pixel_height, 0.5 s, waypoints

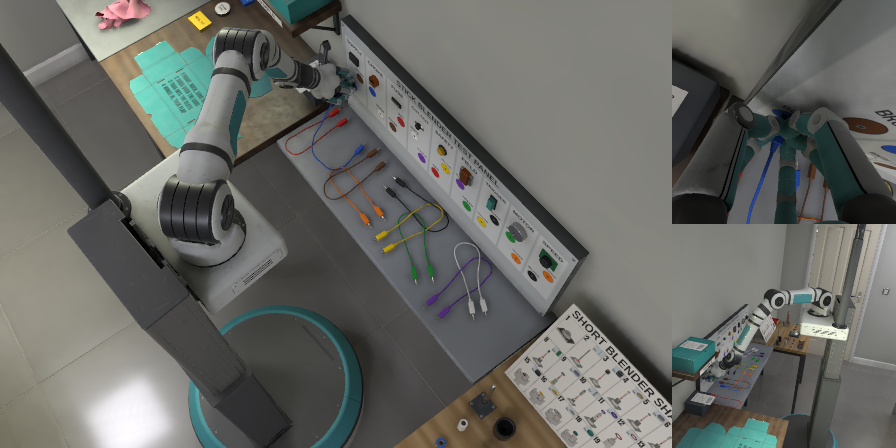R -76 1547 1240, 61 71 35, 28 21 -94, 5, tips 0 -10 141, 5 -2 139, 5 7 140, -4 13 142, -11 -10 143. Base. Camera 1692, -6 89 45, 100 7 0

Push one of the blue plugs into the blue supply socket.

R347086145500500500541t500480506i532491510m513517507r485513505l481500504 B500500500
